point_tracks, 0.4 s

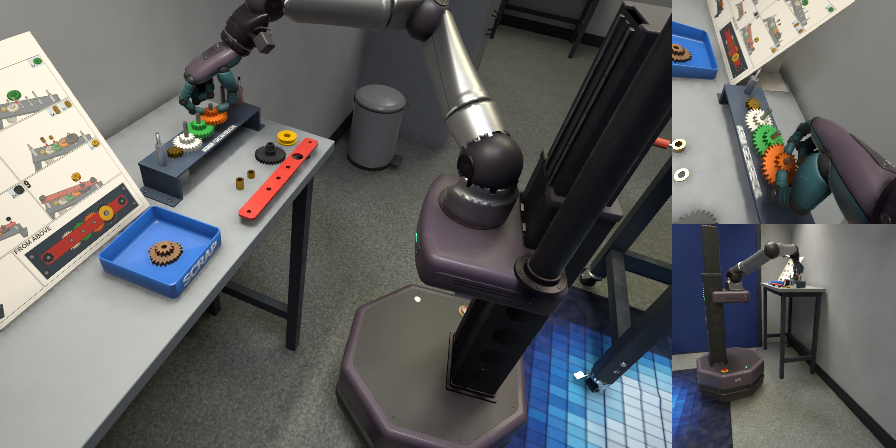R -243 -212 859, -11 74 67, -93 16 -32, 12, tips 16 28 107, 18 65 108, 6 45 62, -10 43 56, -22 42 51. Base. Camera 1357, 10 -73 -68
0: (204.4, 52.4, 0.779)
1: (218.5, 113.2, 0.865)
2: (201.4, 114.5, 0.854)
3: (0.016, 0.028, 0.107)
4: (0.018, 0.065, 0.108)
5: (0.006, 0.045, 0.062)
6: (-0.010, 0.043, 0.056)
7: (-0.022, 0.042, 0.051)
base: (0.000, 0.000, 0.000)

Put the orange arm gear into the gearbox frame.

0: (204.5, 52.9, 0.780)
1: (219.9, 113.4, 0.866)
2: (200.1, 114.9, 0.854)
3: (0.016, 0.023, 0.108)
4: (0.017, 0.069, 0.109)
7: (-0.021, 0.042, 0.050)
